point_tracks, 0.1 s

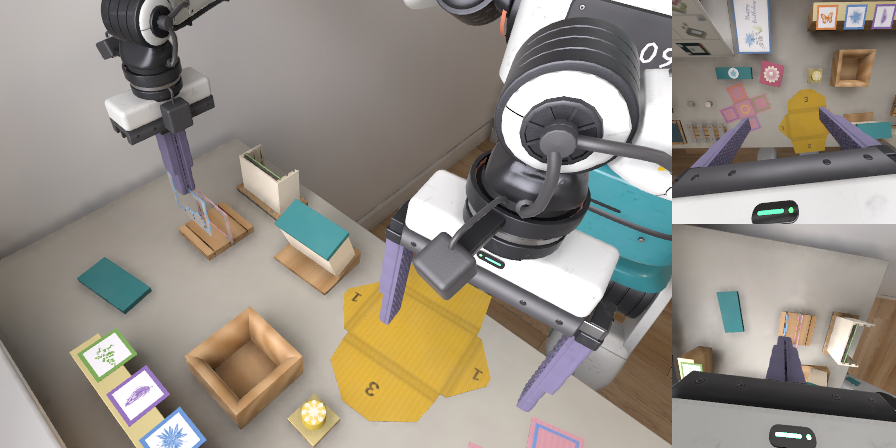R -236 -63 731, -3 68 73, 70 -51 51, 1. L 109 112 426, -3 68 73, -80 -45 39, 128. Base. Camera 638, 3 -68 -73
0: (165.1, 116.5, 0.643)
1: (177.1, 185.3, 0.726)
2: (188.7, 179.1, 0.736)
10: (491.6, 265.1, 0.339)
11: (386.4, 304.6, 0.455)
12: (534.9, 395.1, 0.398)
base: (0.000, 0.000, 0.000)

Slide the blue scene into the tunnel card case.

0: (165.0, 87.8, 0.620)
1: (177.9, 162.1, 0.702)
2: (189.3, 156.2, 0.712)
10: (491.6, 265.0, 0.339)
11: (386.5, 304.5, 0.455)
12: (534.8, 395.1, 0.398)
